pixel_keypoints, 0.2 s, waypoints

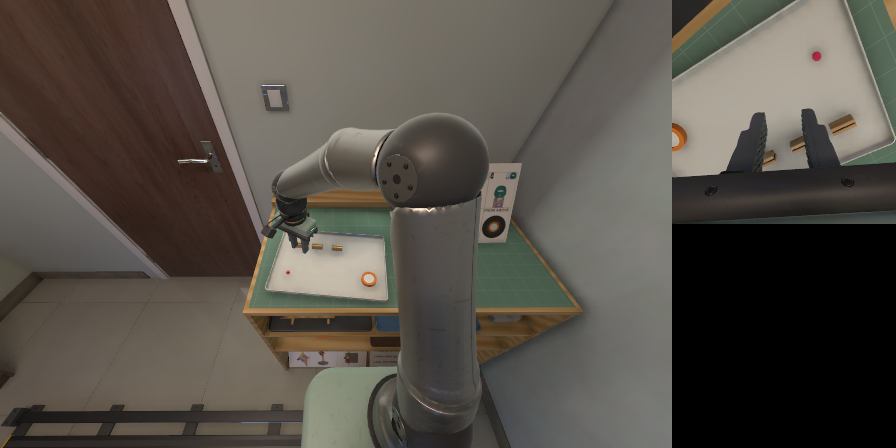R -109 68 680, 0 70 72, -87 -35 35, 30. Camera 689, 0 -69 -72

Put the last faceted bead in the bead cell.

R446504535459548532447538531
